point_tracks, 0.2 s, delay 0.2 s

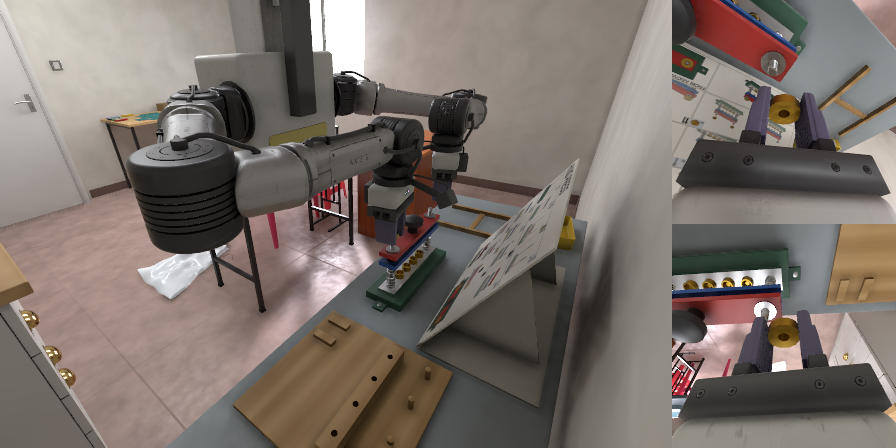R 102 16 603, 4 89 46, -51 42 -75, 29. L 248 -74 756, 4 89 46, 27 -45 85, 29. Base. Camera 472, -4 -88 -47
0: (392.0, 170.4, 0.548)
1: (393.8, 226.0, 0.622)
2: (384.0, 237.3, 0.585)
10: (445.9, 140.6, 0.700)
11: (439.8, 187.8, 0.776)
12: (440.0, 195.5, 0.735)
base: (0.000, 0.000, 0.000)

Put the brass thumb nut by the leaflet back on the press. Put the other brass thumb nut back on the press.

0: (395.5, 171.8, 0.572)
1: (394.0, 228.0, 0.635)
2: (391.6, 232.8, 0.619)
10: (436.1, 148.7, 0.698)
11: (430.3, 197.5, 0.763)
12: (431.0, 201.0, 0.745)
